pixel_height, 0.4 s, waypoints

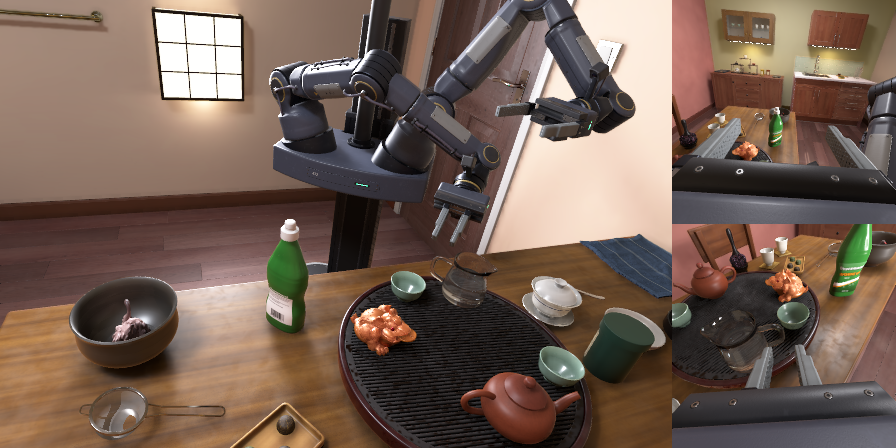R 283 455 745, -43 53 -73, -86 0 50, 28. L 379 198 771, -93 7 -35, -35 1 94, 110. Camera 585, 5 51 86, 99 -10 0

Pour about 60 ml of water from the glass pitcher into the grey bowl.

R440247117 L523120387500500500500
